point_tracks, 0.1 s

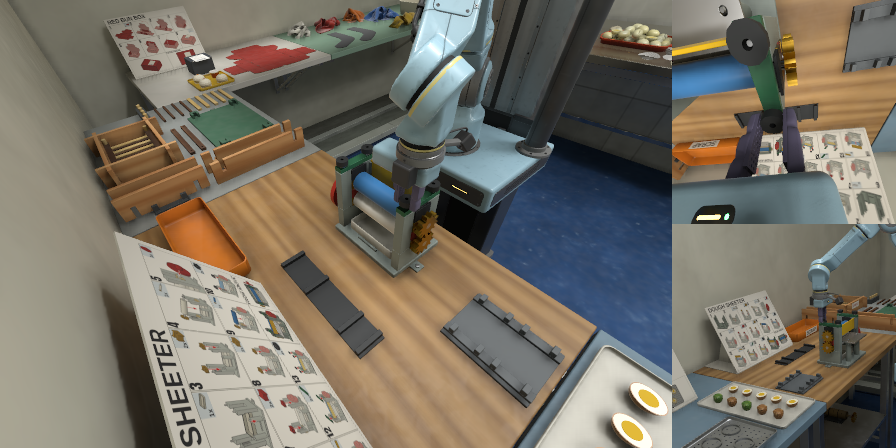R 129 -37 511, 7 70 71, 66 50 -56, 23. Base. Camera 539, -6 -71 -70
0: (421.2, 136.9, 0.426)
1: (401.5, 195.3, 0.523)
2: (422.0, 207.1, 0.499)
base: (0.000, 0.000, 0.000)

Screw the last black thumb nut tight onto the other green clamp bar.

0: (417.3, 139.6, 0.426)
1: (406.1, 199.4, 0.518)
2: (410.6, 207.0, 0.504)
